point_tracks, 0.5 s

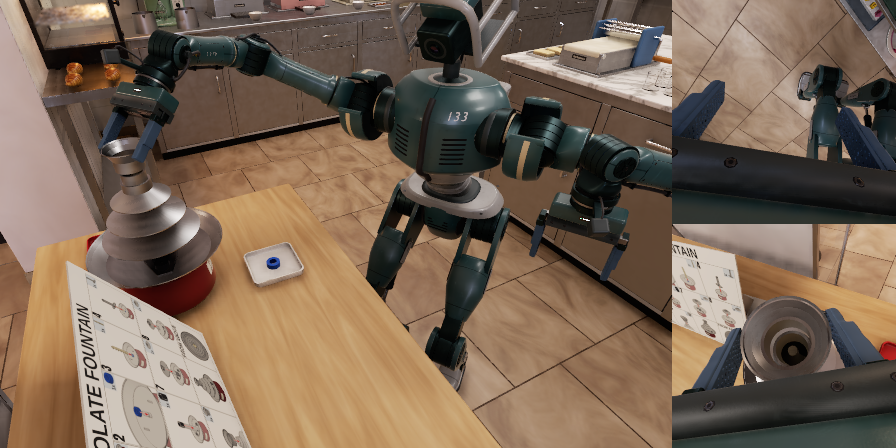R -382 -133 755, -34 93 -17, -88 -25 40, 79. L 428 67 776, 2 81 58, -83 -31 47, 110. Base. Camera 668, -2 -81 -58
0: (149.4, 90.3, 0.775)
1: (141.0, 154.0, 0.735)
2: (103.3, 143.9, 0.774)
10: (589.2, 204.8, 0.707)
11: (530.9, 247.6, 0.807)
12: (607.6, 272.6, 0.746)
base: (0.000, 0.000, 0.000)

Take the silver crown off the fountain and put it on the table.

0: (162.1, 80.2, 0.733)
1: (153.0, 147.0, 0.694)
2: (114.0, 137.0, 0.731)
10: (589.2, 204.6, 0.707)
11: (530.9, 247.4, 0.807)
12: (607.6, 272.3, 0.746)
